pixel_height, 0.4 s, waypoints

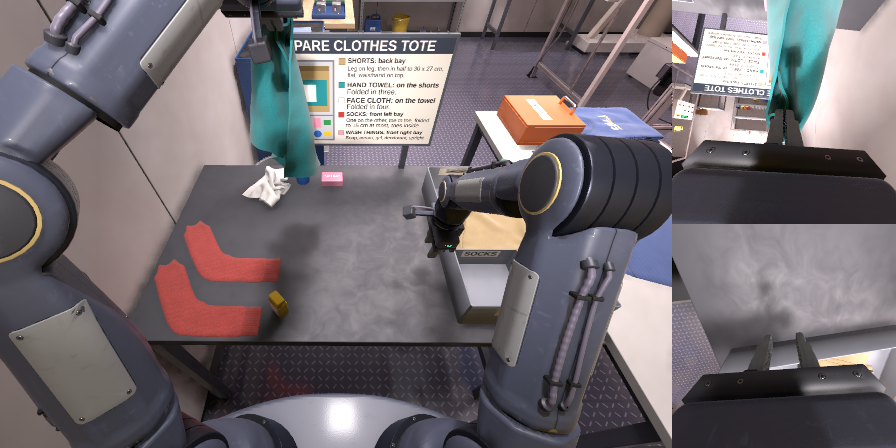R 248 623 465, 0 99 14, 1 -14 99, 33. L -101 148 570, 0 58 82, -100 0 0, 3. Base. Head 0 49. Camera 785, 0 75 66, 100 0 0

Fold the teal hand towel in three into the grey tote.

R427245167506493496500 L274021635500500500498 B500500500 E500499
